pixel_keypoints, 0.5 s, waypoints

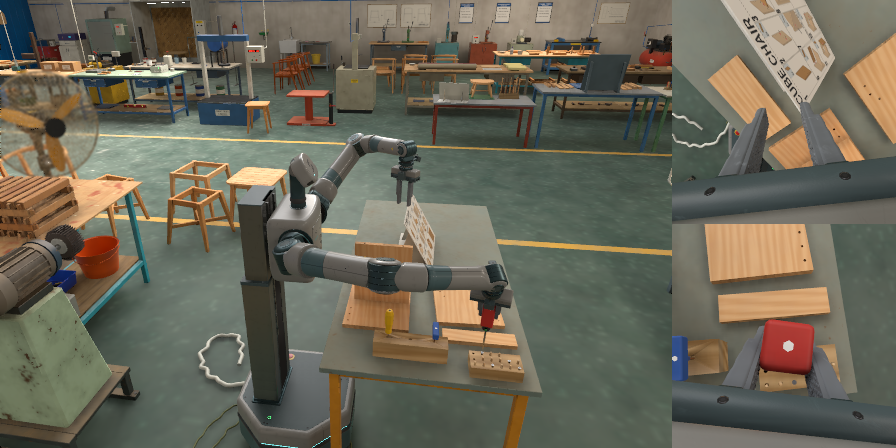R 535 313 1627, 20 57 79, 92 16 -35, 42. L 319 -103 2181, 1 90 44, 78 26 -56, 42. Base. Camera 1220, -1 -90 -44

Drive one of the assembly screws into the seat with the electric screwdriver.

R652615505642634504658639506 L568430500 B500500500
